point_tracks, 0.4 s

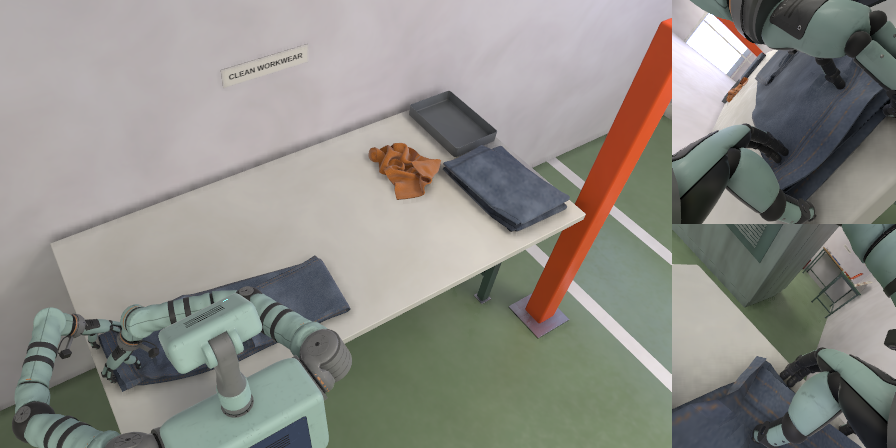R -585 414 1669, 4 63 78, -86 42 -30, 58, tips 13 4 104, 18 75 105, 3 74 105. L -656 337 1735, 4 62 78, -85 43 -29, 58, tips 12 -3 104, 18 -74 106, 3 -75 105. Base. Camera 1554, 3 -66 -75
0: (110.5, 351.7, 1.576)
1: (138.2, 364.8, 1.681)
2: (111.4, 378.6, 1.658)
3: (0.013, 0.004, 0.104)
4: (0.018, 0.075, 0.105)
5: (0.003, 0.074, 0.105)
10: (93.4, 318.7, 1.641)
11: (95.2, 346.0, 1.724)
12: (121.3, 332.8, 1.746)
13: (0.012, -0.003, 0.104)
14: (0.018, -0.074, 0.106)
15: (0.003, -0.075, 0.105)
base: (0.000, 0.000, 0.000)

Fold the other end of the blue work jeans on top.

0: (111.1, 352.3, 1.579)
1: (133.7, 367.8, 1.679)
2: (118.7, 375.7, 1.667)
3: (0.014, 0.027, 0.102)
4: (0.017, 0.059, 0.105)
5: (0.003, 0.064, 0.104)
10: (94.2, 319.2, 1.646)
11: (101.2, 344.0, 1.732)
12: (118.1, 335.4, 1.747)
13: (0.013, -0.025, 0.103)
14: (0.018, -0.064, 0.105)
15: (0.003, -0.068, 0.105)
